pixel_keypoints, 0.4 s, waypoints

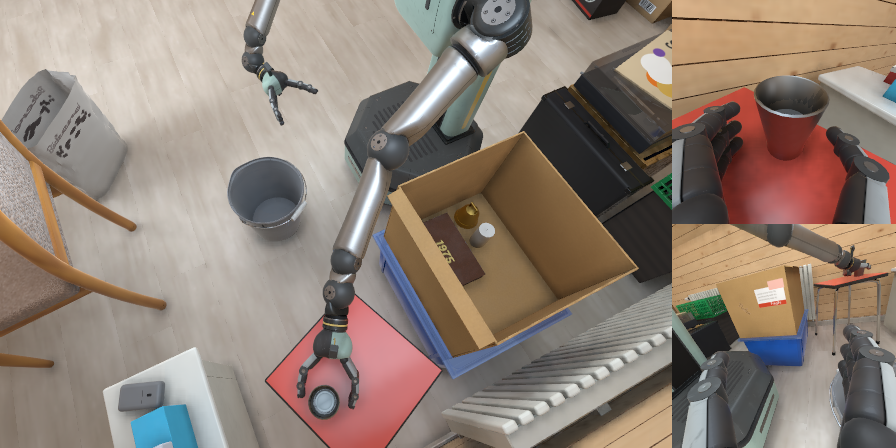R -131 -396 1243, 66 71 -24, -75 65 -14, 126, tips 0 -75 145, 23 74 147, 0 74 147, -23 74 147. L -20 393 873, -11 99 -10, -99 -11 6, 100, tips 0 60 146, 23 -57 147, 0 -57 147, -23 -57 147. Camera 1465, -1 -40 -92

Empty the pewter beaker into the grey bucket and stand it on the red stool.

R437286501 L495680496466754496514764497t500499499i500504500m500504500r500504500
